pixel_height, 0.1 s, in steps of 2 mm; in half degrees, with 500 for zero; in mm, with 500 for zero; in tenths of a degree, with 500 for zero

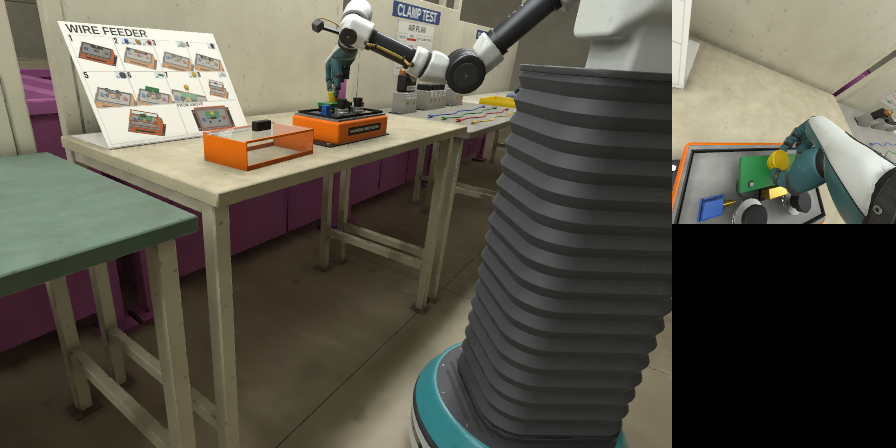R -1 112 1292, 0 100 -1, -35 1 94, 14, tips 16 27 124, 16 67 125, 7 45 63, -10 41 57, -22 41 52. Base. Camera 1089, 2 38 92, 100 -6 0

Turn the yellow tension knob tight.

R332091488501554500486t501519494i502480494m500500500r500500500l500501499 B500500500
